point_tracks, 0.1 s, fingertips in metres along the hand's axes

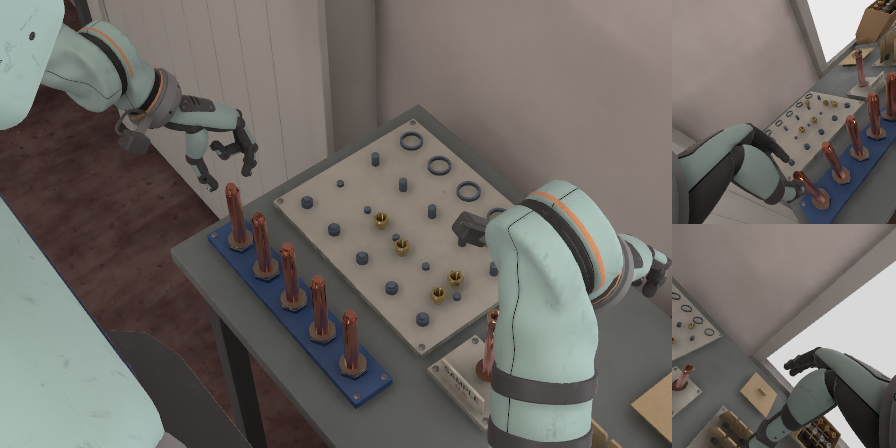R 220 72 867, 4 63 78, 80 -49 36, 81, tips 13 -10 103, 18 89 104, 3 90 105. L -121 -56 1174, 16 76 62, -89 39 -24, 17, tips 13 -18 105, 13 -60 105, 5 -36 62. Base. Camera 998, -4 -63 -78
0: (624.6, 218.6, 0.774)
1: (556.1, 341.9, 0.849)
2: (641.3, 279.0, 0.885)
3 thumb: (0.013, -0.010, 0.103)
4 index: (0.018, 0.089, 0.104)
5 middle: (0.003, 0.090, 0.105)
10: (202.5, 83.5, 1.099)
11: (213.0, 179.9, 1.170)
12: (243.0, 167.6, 1.179)
13 thumb: (0.013, -0.018, 0.105)
14 index: (0.013, -0.060, 0.105)
15 middle: (0.005, -0.036, 0.062)
base: (0.000, 0.000, 0.000)

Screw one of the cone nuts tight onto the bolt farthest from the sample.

0: (624.8, 218.7, 0.774)
1: (556.4, 341.9, 0.850)
2: (641.6, 279.0, 0.885)
10: (208.0, 77.6, 1.093)
11: (218.0, 174.5, 1.164)
12: (248.2, 162.3, 1.173)
13 thumb: (0.012, -0.019, 0.105)
14 index: (0.013, -0.059, 0.105)
